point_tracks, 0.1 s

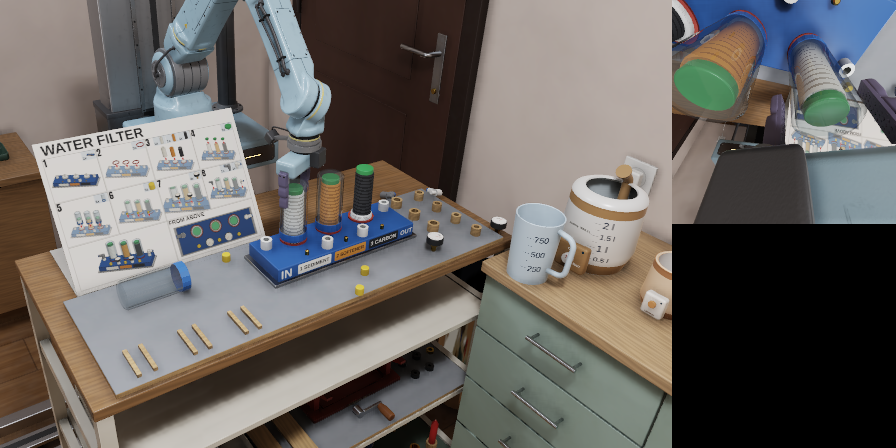R -69 -78 1348, -5 86 51, -45 44 -78, 72. Base. Camera 1584, 5 -86 -51
0: (303.6, 132.6, 1.286)
1: (312.6, 177.5, 1.384)
2: (290.9, 194.7, 1.312)
base: (0.000, 0.000, 0.000)

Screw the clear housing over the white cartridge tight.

0: (295.4, 131.7, 1.288)
1: (295.3, 175.0, 1.389)
2: (293.0, 195.3, 1.310)
